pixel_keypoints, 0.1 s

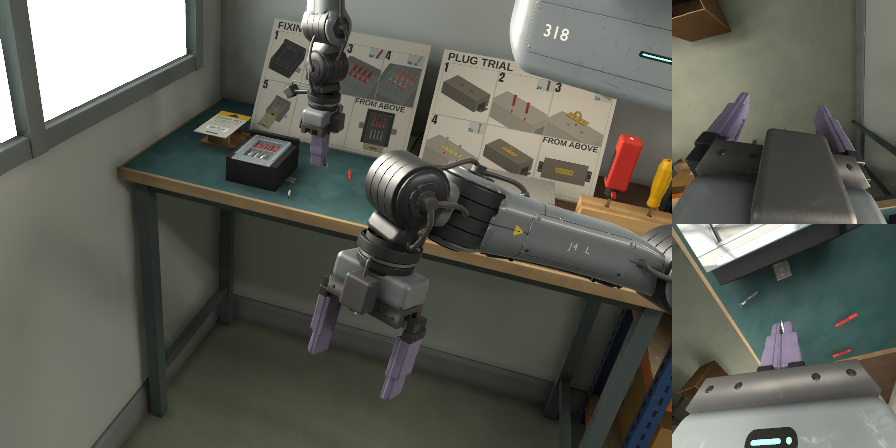R -38 -141 1377, -10 86 51, 43 -42 80, 4. L 21 157 711, -25 93 28, -77 -37 52, 94. Base. Camera 659, 10 -86 -51

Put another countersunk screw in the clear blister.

R470313501463392505470391498 L546562500 B500500500
